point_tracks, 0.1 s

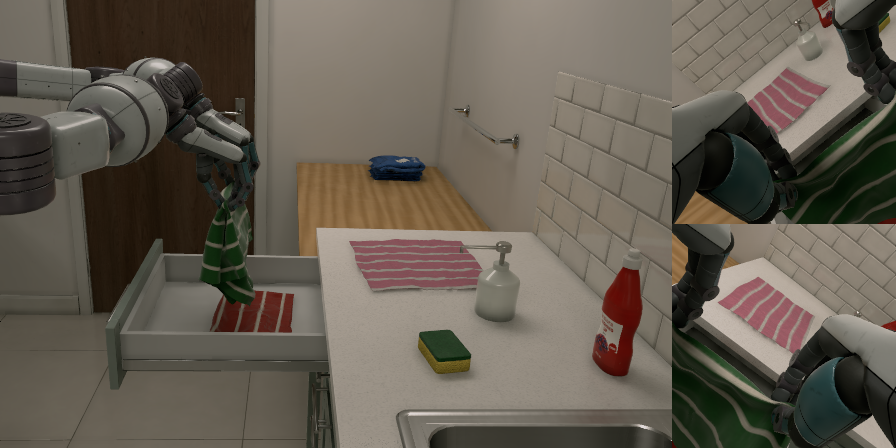R -234 -49 1337, 3 94 35, 98 -10 17, 0, tips 22 49 151, 30 69 153, 6 71 153. L -241 -104 1493, 5 95 32, -99 0 13, 1, tips 22 -49 152, 30 -69 154, 6 -72 154. Base. Camera 1503, 5 -94 -33
0: (219.1, 144.6, 1.295)
1: (219.8, 200.5, 1.335)
2: (229.6, 199.5, 1.339)
3: (0.022, 0.049, 0.151)
4: (0.030, 0.069, 0.153)
5: (0.006, 0.071, 0.153)
10: (228.3, 128.7, 1.454)
11: (229.0, 179.2, 1.494)
12: (237.8, 179.1, 1.491)
13: (0.022, -0.049, 0.152)
14: (0.030, -0.069, 0.154)
15: (0.006, -0.072, 0.154)
base: (0.000, 0.000, 0.000)

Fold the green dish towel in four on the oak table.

0: (219.3, 144.4, 1.296)
1: (220.0, 200.3, 1.336)
2: (229.7, 199.4, 1.340)
3: (0.022, 0.054, 0.149)
4: (0.030, 0.066, 0.152)
5: (0.006, 0.070, 0.152)
10: (228.4, 128.8, 1.456)
11: (229.4, 179.2, 1.495)
12: (237.6, 179.1, 1.493)
13: (0.022, -0.055, 0.150)
14: (0.029, -0.065, 0.151)
15: (0.006, -0.070, 0.153)
